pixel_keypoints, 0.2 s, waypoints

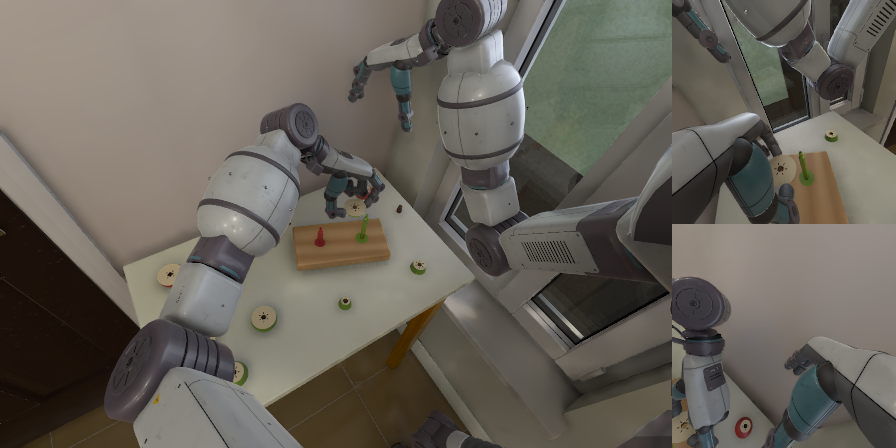R 95 -247 755, -6 60 79, -72 -58 38, 119, tips 21 -14 152, 30 130 154, 6 130 155. L 43 -31 820, 8 79 61, -88 35 -33, 29, tips 23 -24 136, 24 -91 137, 9 -56 78. Camera 723, 6 -60 -79

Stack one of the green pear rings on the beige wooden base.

R554243500 L516397468513473474525464469t500497499i500503499m500500500
